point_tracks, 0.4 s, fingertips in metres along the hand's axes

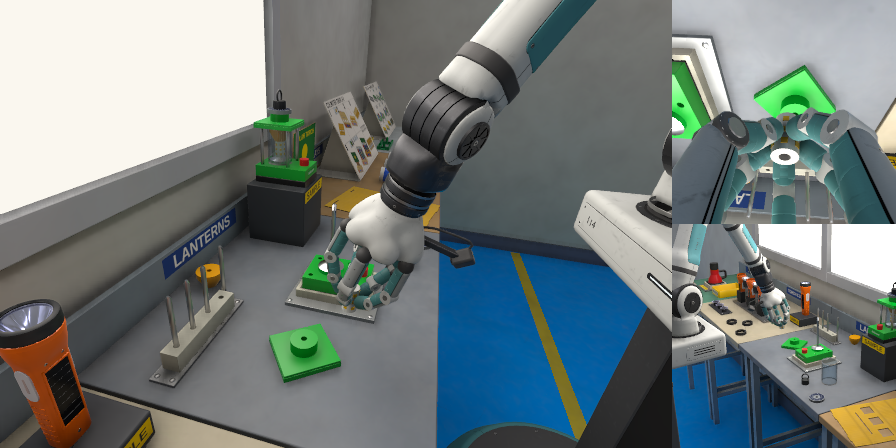R 25 91 509, -35 78 52, -87 -7 -48, 17, tips 0 -15 147, 16 -5 147, 10 14 147, -10 14 147, -15 -5 147. Camera 428, 5 -90 -43
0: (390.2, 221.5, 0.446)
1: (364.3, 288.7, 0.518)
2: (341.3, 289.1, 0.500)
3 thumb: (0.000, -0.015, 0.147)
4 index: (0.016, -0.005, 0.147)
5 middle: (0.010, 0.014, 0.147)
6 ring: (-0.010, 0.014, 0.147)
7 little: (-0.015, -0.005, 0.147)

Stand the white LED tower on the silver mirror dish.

0: (375.7, 160.3, 0.495)
1: (350.7, 230.2, 0.562)
2: (337.9, 229.7, 0.550)
3 thumb: (0.000, -0.009, 0.145)
4 index: (0.009, -0.002, 0.143)
5 middle: (0.007, 0.009, 0.144)
6 ring: (-0.006, 0.008, 0.143)
7 little: (-0.009, -0.003, 0.144)
